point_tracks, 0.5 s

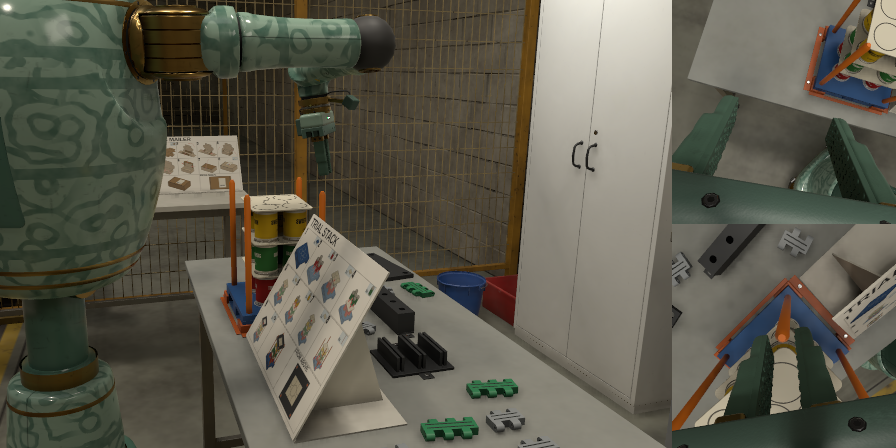R -24 -119 1387, 14 97 20, -22 23 -95, 18. L -457 -295 1551, 51 76 40, 38 23 -90, 66. Base. Camera 563, 1 -97 -23
0: (315.5, 112.0, 1.364)
1: (325.9, 166.5, 1.405)
2: (321.8, 169.1, 1.370)
10: (113.4, 57.6, 1.503)
11: (147.5, 101.8, 1.513)
12: (143.5, 99.8, 1.590)
base: (0.000, 0.000, 0.000)

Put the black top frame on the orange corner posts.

0: (315.5, 112.1, 1.365)
1: (325.9, 166.6, 1.406)
2: (321.8, 169.1, 1.371)
10: (113.6, 57.9, 1.504)
11: (147.7, 101.9, 1.514)
12: (143.7, 100.0, 1.591)
base: (0.018, 0.027, -0.137)
